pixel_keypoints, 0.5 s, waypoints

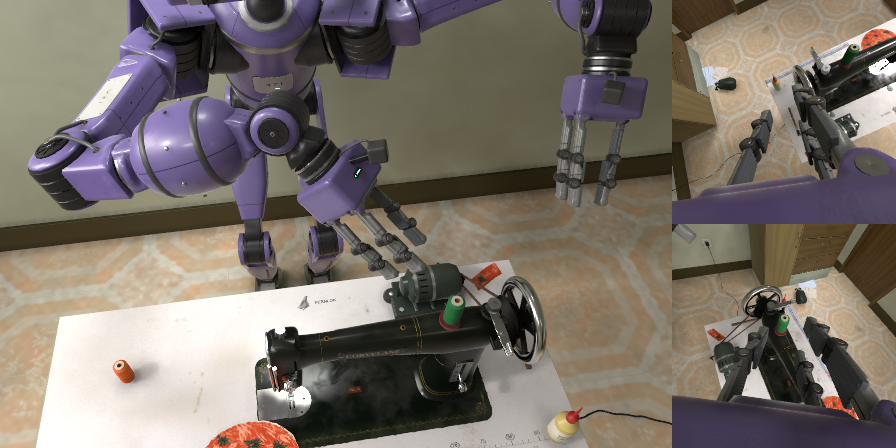R 98 34 768, 69 66 30, -44 70 -56, 47. L 373 -51 811, -6 97 23, -100 -7 5, 36. Camera 1742, 0 -62 -78

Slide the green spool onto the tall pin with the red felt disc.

done
